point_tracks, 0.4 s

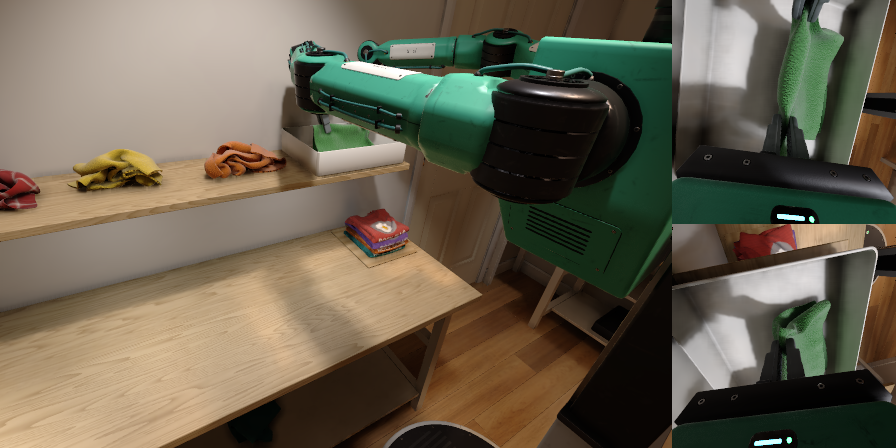R 89 -331 1115, -10 93 35, 52 35 -78, 8. L -32 -299 1052, 26 81 53, 51 35 -78, 9. Base. Camera 757, 7 -86 -51
0: (366.6, 84.3, 1.073)
1: (359.5, 122.8, 1.126)
2: (364.3, 123.7, 1.104)
10: (313.6, 88.4, 0.988)
11: (327.1, 128.1, 1.041)
12: (322.6, 126.9, 1.063)
base: (0.000, 0.000, 0.000)

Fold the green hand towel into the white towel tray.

0: (366.7, 84.1, 1.072)
1: (359.9, 122.6, 1.124)
2: (364.2, 123.5, 1.105)
10: (314.1, 88.6, 0.987)
11: (327.3, 128.3, 1.040)
12: (323.4, 127.3, 1.060)
